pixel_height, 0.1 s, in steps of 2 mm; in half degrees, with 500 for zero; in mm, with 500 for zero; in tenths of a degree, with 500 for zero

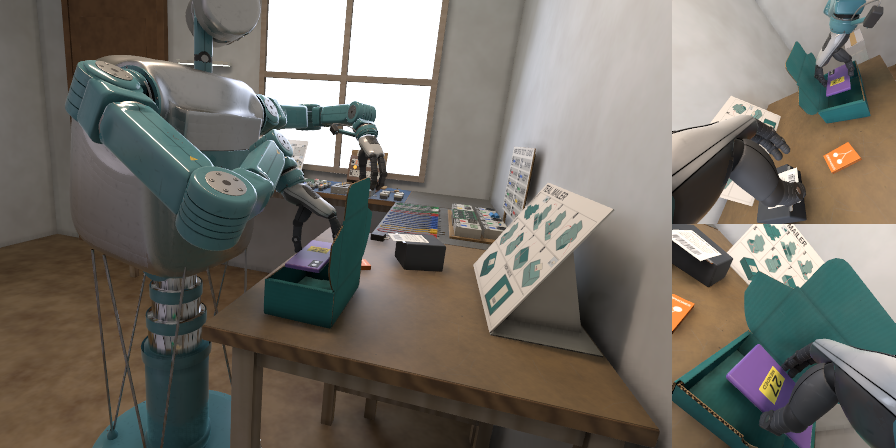R -23 244 774, 0 100 -5, 95 -2 -30, 67, tips 15 10 124, 21 92 127, 4 91 126. L 103 136 1070, 2 100 -5, -41 5 91, 46, tips 15 -16 124, 21 -77 126, 4 -78 125. Base. Camera 1152, 2 23 97, 100 -8 0

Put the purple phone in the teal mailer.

R315261440500500500485t500522497i500494501m500484498 L368183508t500500500i500500500m500500500 B500500500
